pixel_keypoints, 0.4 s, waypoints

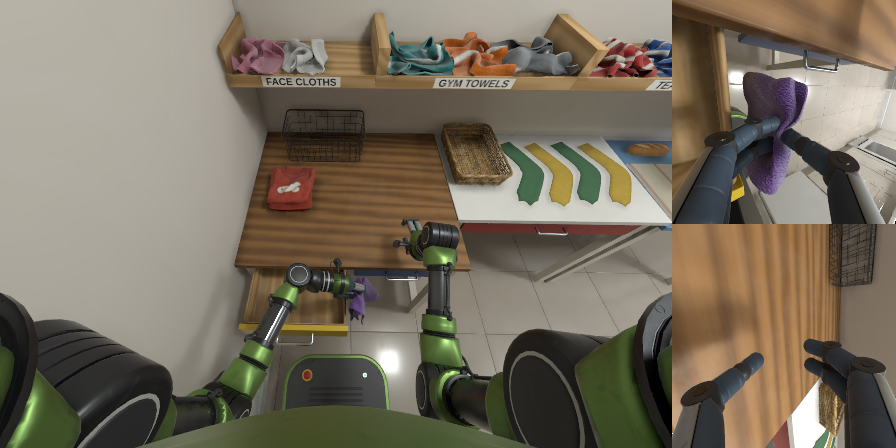R 247 29 893, -9 -32 94, 1 -95 -32, 43, tips 0 -31 146, 12 30 147, -12 30 147. L 73 229 857, 57 40 72, 82 -25 -51, 1, tips 0 5 143, 12 -13 146, -12 -15 143. Base. Head 0 57. Camera 1639, 0 -54 -84

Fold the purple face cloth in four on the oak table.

R583531500568525502570496498t500500500i500500500m500500500 L490591515512602516510603510t500477485i500525488m500512496 E500500
